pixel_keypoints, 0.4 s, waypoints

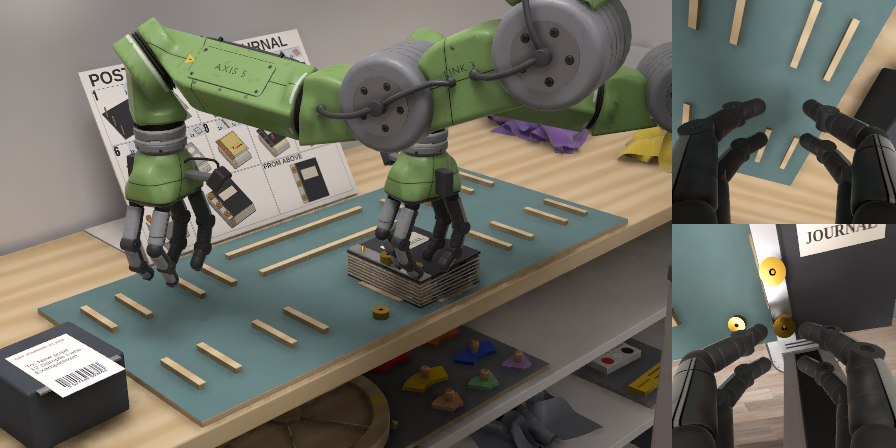R 112 46 1324, 2 93 38, 85 -22 48, 27, tips 18 -22 146, 18 22 147, -18 21 147, -18 -21 146. L -199 49 1245, 2 92 38, -48 35 -81, 32, tips 18 24 147, 18 -24 146, -18 -24 147, -18 24 146. Base. Camera 626, -2 -92 -38

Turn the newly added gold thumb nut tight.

R580423512582565500595542515t500500501i500501500m500500500r500500500 L328420500323572500349547500t500499500i500499501m500500500r500499500 B500500500
